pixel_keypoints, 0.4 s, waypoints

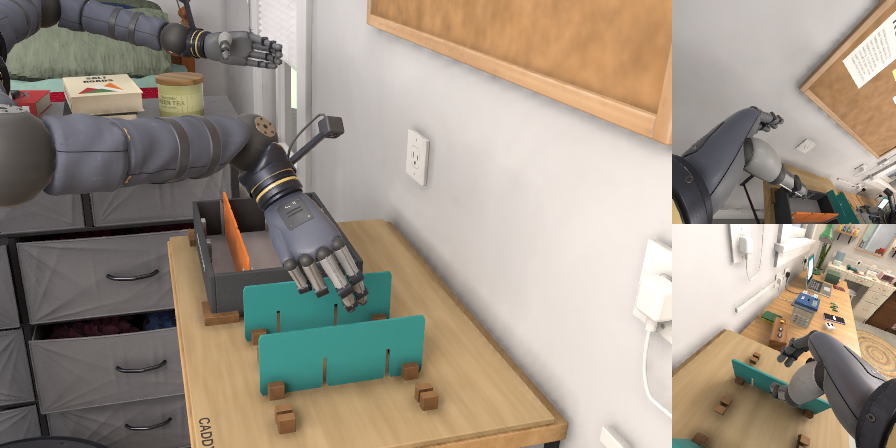R 13 83 863, 39 82 42, 32 31 -90, 34, tips 15 22 124, 24 71 125, 6 71 126, -10 40 66, -21 39 60. L -177 -360 1457, 47 48 -75, -88 22 -41, 96, tips 15 12 123, 21 -106 124, 4 -106 125, -13 -107 122, -28 -104 102. Camera 1373, 2 -92 -39

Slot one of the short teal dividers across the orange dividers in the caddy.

R470495502508600497518624500t500500500i500500500m500500500r500500500l500500500 L395220500390248500441238500
